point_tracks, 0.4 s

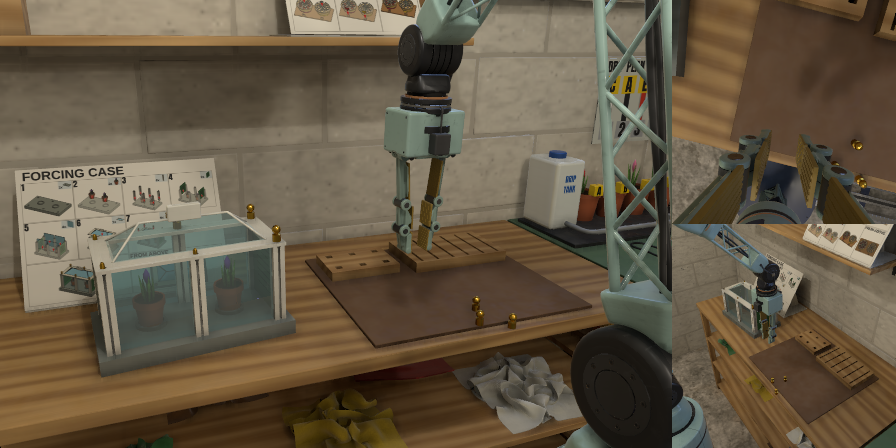R 150 25 1086, -3 95 31, 90 -11 43, 32. Camera 550, 1 -95 -32
0: (419.0, 174.5, 1.048)
1: (402.4, 238.1, 1.074)
2: (425.6, 234.7, 1.097)

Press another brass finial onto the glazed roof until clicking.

0: (466.2, 201.6, 1.053)
1: (449.9, 264.5, 1.080)
2: (472.1, 260.1, 1.102)
